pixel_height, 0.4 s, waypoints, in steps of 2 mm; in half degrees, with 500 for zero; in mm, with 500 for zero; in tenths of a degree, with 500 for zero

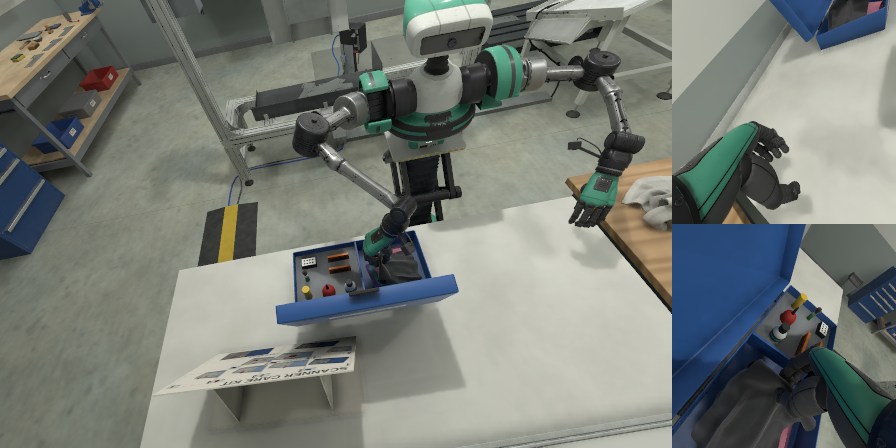R 24 828 487, 20 98 2, -97 20 -11, 0, tips 16 43 122, 21 57 124, 4 57 124, -12 55 122, -28 56 109. L 617 816 595, 0 100 0, 54 0 84, 44, tips 15 -17 124, 21 -76 126, 4 -76 125, -13 -77 122, -27 -79 109. Base. Camera 1781, -11 78 61, 99 14 0

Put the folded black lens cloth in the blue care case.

R379262474501500495501t500508497i500496499m500499500r500501500l500500500 L575213483500500500499t500500500i500500500m500500500r500500500l500500500 B500500500
